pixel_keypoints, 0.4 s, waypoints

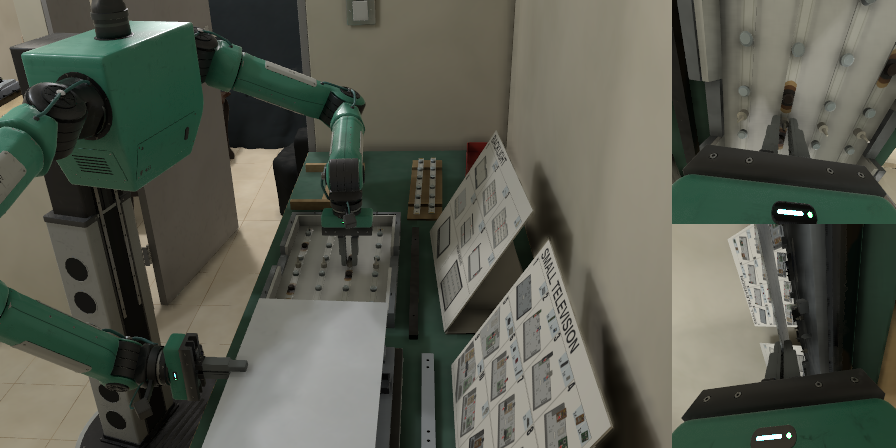R -162 246 1168, 99 1 -11, 4 88 46, 2. L 31 81 1568, 6 89 45, -99 0 13, 13. Base. Camera 814, -5 -89 -46

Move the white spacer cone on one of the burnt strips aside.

R336711500403708501405718499 L510472496507543496517544497 B500500500
